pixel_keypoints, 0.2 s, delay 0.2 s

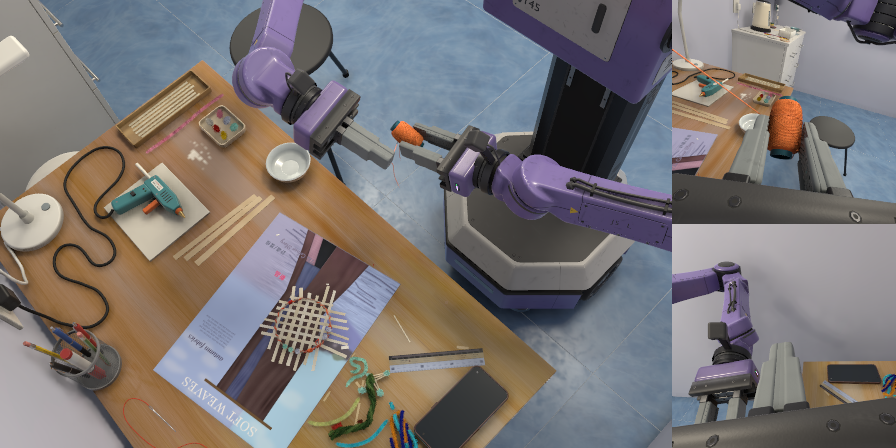R 66 -93 902, 82 56 -16, -58 76 -31, 0. L 127 -133 1047, -77 -39 50, 58 -75 31, 31. Camera 1103, -12 -46 -88

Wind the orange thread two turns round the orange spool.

R526240485601300484594315484 L643413500581368496574381505
